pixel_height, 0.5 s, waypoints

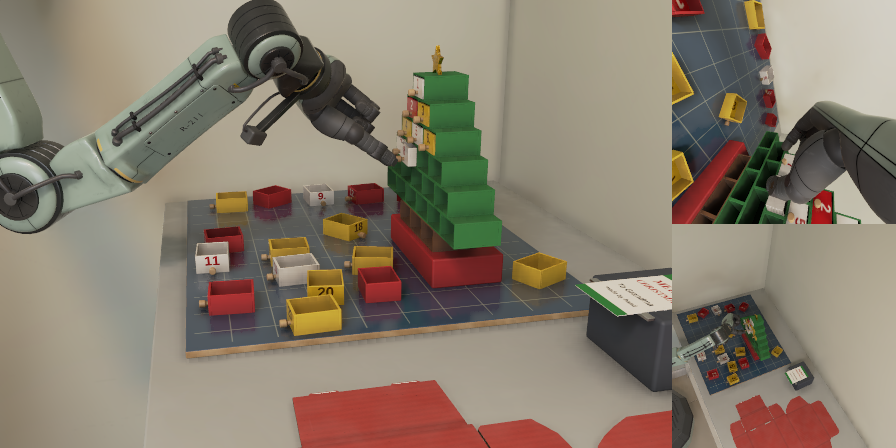R 57 207 962, 75 64 15, -19 0 98, 29, tips 19 22 149, 19 90 150, 8 52 90, -13 48 79. Base. Camera 363, 0 31 95, 100 1 0

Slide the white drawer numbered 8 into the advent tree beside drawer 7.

R384149157500500500500t500501500i500499500m500500500r500500500
